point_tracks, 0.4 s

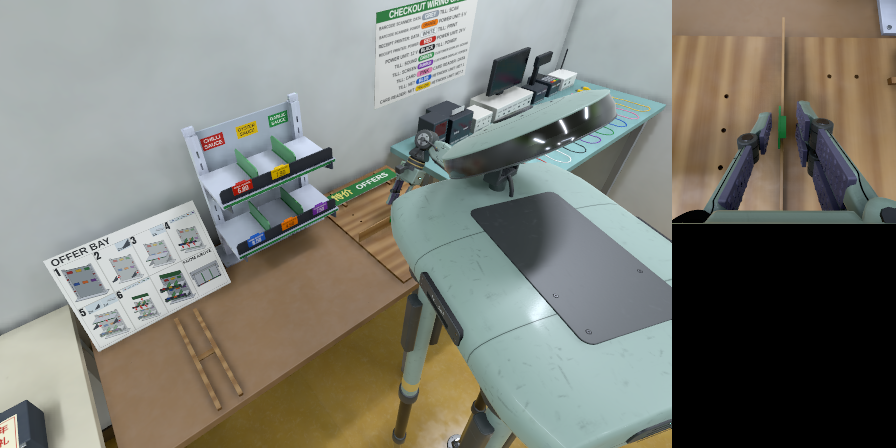R 221 -79 1394, -38 86 35, -59 -52 62, 27. Base. Camera 983, -5 -75 -66
0: (409.7, 172.2, 1.353)
1: (399.5, 204.7, 1.380)
2: (390.7, 198.6, 1.409)
base: (0.000, 0.000, 0.000)

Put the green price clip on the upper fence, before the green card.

0: (409.2, 180.0, 1.373)
1: (398.3, 211.4, 1.402)
2: (390.8, 205.9, 1.427)
